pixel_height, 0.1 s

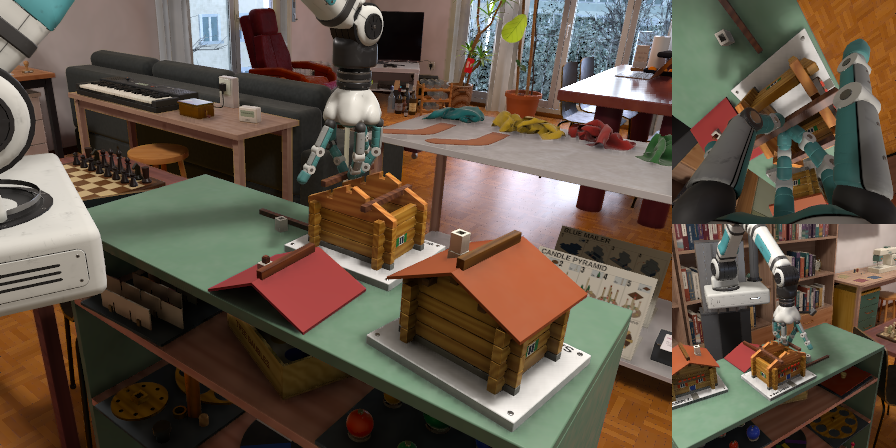R 34 317 1001, -1 100 0, 79 1 -62, 7, tips 0 -12 146, 97 -32 142, 6 9 146, -6 9 145, -95 -31 143. Base. Camera 470, 1 39 92, 100 -3 0

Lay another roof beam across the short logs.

R349171149500501500493t500517489i503499498m494486491r506487491l495499497 B500500500
